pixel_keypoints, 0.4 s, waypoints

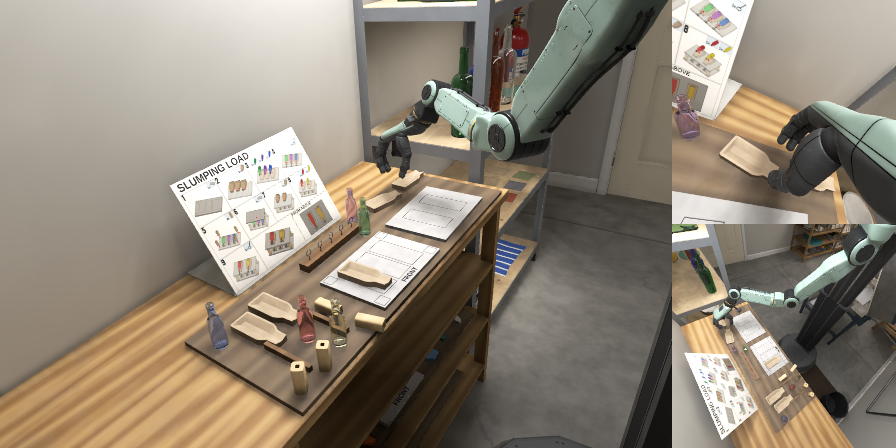R 171 -161 1415, -1 91 41, -66 -31 69, 46, tips 20 23 149, 31 89 150, 8 89 149, -14 48 80. Base. Camera 697, -10 -86 -50

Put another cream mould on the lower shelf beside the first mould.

R559369514564432515549423515t500500500i500500500m500500501r500500500 B501500500
